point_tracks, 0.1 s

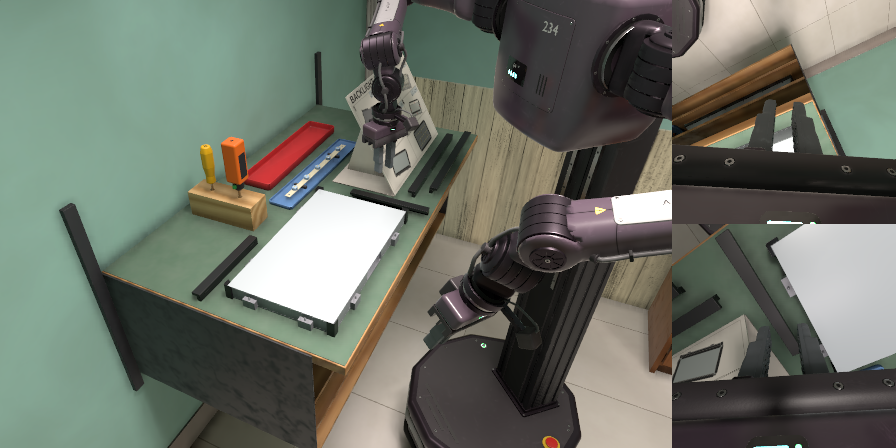R 120 -148 1241, 1 80 59, -77 39 -51, 26. L 164 185 803, -35 64 68, -80 17 -58, 16. Base. Camera 755, -1 -81 -59
0: (385.2, 119.7, 1.170)
1: (389.3, 161.2, 1.253)
2: (376.2, 167.1, 1.230)
10: (476.4, 296.7, 0.721)
11: (428.5, 340.2, 0.793)
12: (443.6, 333.5, 0.813)
base: (0.000, 0.000, 0.000)

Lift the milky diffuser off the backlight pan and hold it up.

0: (381.5, 120.9, 1.164)
1: (387.0, 163.1, 1.244)
2: (371.8, 167.9, 1.226)
10: (474.2, 291.7, 0.744)
11: (421.9, 329.3, 0.816)
12: (437.2, 325.4, 0.836)
